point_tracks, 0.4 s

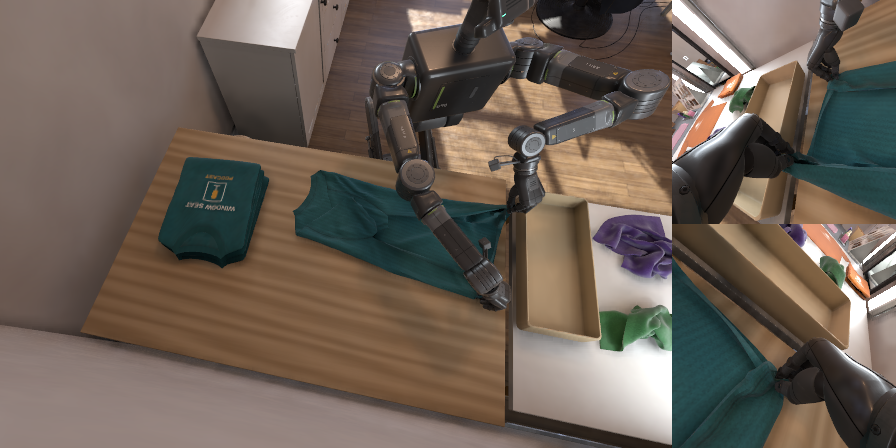R 447 211 1049, -12 37 92, 98 21 5, 0, tips 14 40 124, 22 51 126, 3 49 127, -13 47 121, -27 49 109. L 535 -49 1050, 1 40 91, -41 -83 37, 0, tips 15 -43 124, 22 -53 126, 2 -47 125, -13 -47 121, -27 -49 109. Base. Camera 1070, -1 -40 -92
0: (504.4, 283.9, 0.938)
1: (478.5, 291.5, 1.048)
2: (484.8, 292.8, 1.049)
3: (0.014, 0.040, 0.124)
4: (0.022, 0.051, 0.126)
5: (0.003, 0.049, 0.127)
6: (-0.013, 0.047, 0.121)
7: (-0.027, 0.049, 0.109)
10: (530.5, 187.3, 0.941)
11: (508.5, 204.3, 1.054)
12: (512.4, 209.7, 1.047)
13: (0.015, -0.043, 0.124)
14: (0.022, -0.053, 0.126)
15: (0.002, -0.047, 0.125)
16: (-0.013, -0.047, 0.121)
17: (-0.027, -0.049, 0.109)
base: (0.000, 0.000, 0.000)

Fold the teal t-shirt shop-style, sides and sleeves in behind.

0: (505.5, 283.5, 0.935)
1: (479.5, 291.3, 1.045)
2: (485.8, 292.5, 1.046)
3: (0.019, 0.072, 0.108)
4: (0.019, 0.033, 0.118)
5: (0.005, 0.040, 0.121)
6: (-0.013, 0.050, 0.122)
7: (-0.028, 0.051, 0.110)
10: (530.3, 187.6, 0.941)
11: (508.4, 204.5, 1.054)
12: (512.3, 209.9, 1.047)
13: (0.020, -0.078, 0.104)
14: (0.018, -0.028, 0.115)
15: (0.004, -0.039, 0.120)
base: (0.000, 0.000, 0.001)
